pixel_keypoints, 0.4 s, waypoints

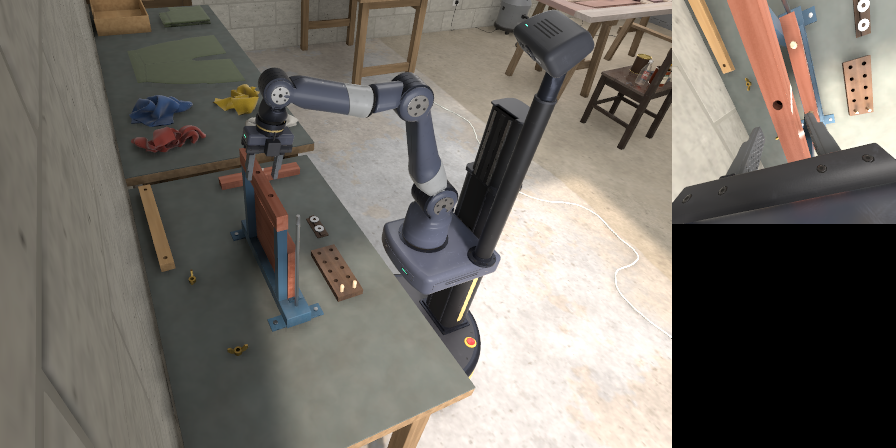R -182 -124 1122, -24 77 60, 88 -9 47, 55. Base. Camera 1789, 7 -74 -67

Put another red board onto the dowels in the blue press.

R424374506411441517440432509 B500500500
